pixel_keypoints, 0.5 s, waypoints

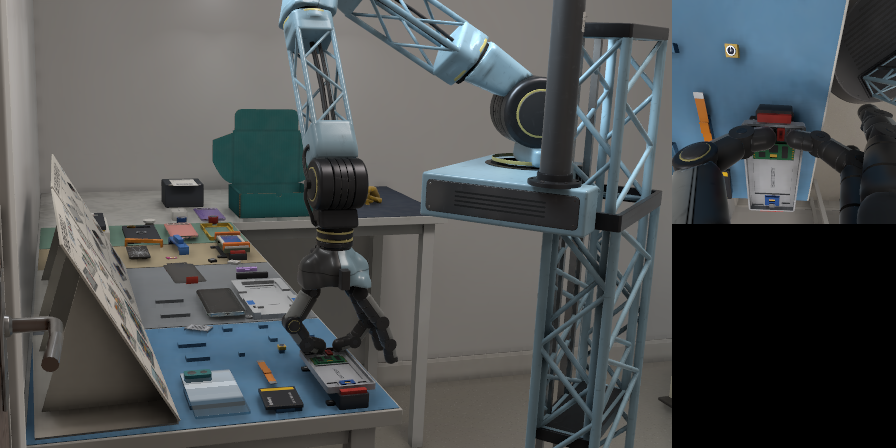R -9 207 1442, -3 98 20, 95 -3 30, 11, tips 0 -21 158, 30 98 176, 0 13 159, -30 94 176. Base. Camera 1336, 3 -98 -21

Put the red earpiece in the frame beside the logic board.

R495581500483687500503685501t500502500i500512492m500504502r500515491 B500500500
